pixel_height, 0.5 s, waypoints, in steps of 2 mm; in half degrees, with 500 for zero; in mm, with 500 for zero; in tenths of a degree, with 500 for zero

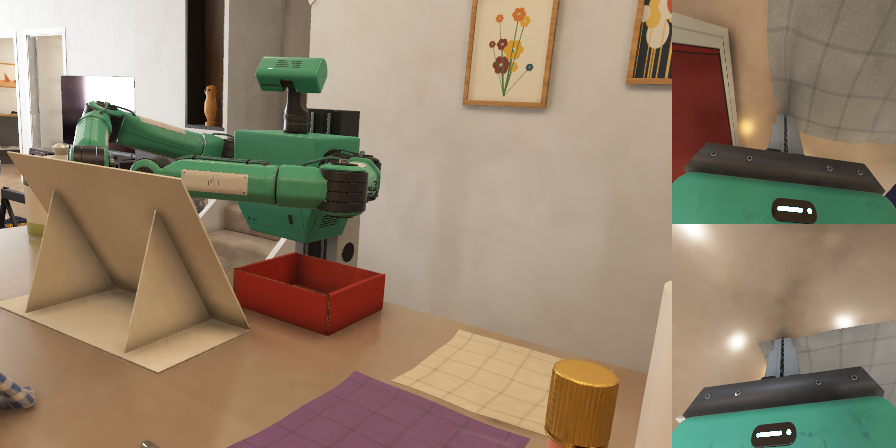R -532 349 1222, 0 100 0, 60 0 80, 2. L -353 352 1090, -1 100 -1, 61 1 80, 2. Base. Camera 1286, 1 20 98, 100 -6 0

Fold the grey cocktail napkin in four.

R088251470500500500528 L152278465500500500502 B500500500
